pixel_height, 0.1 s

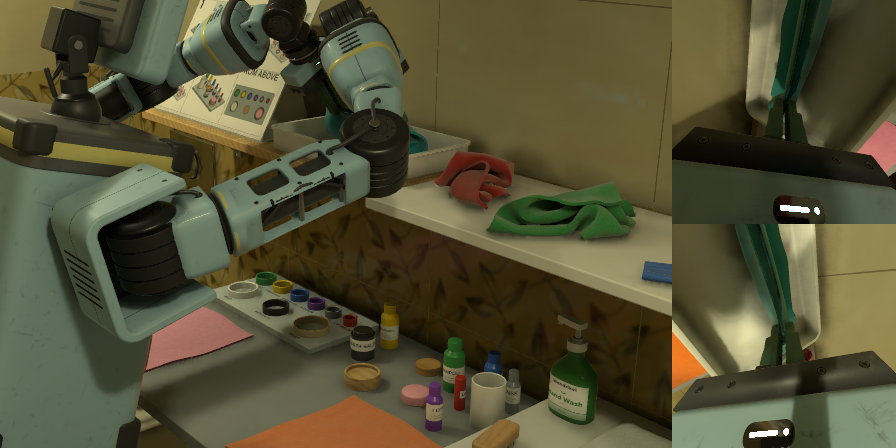R 108 347 1630, 43 83 36, 64 -56 53, 7. L 0 349 1764, 43 83 34, -65 55 -53, 5. Base. Camera 832, 0 31 95, 100 0 0

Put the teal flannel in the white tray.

R390122481495501505499 L329108479496500505495
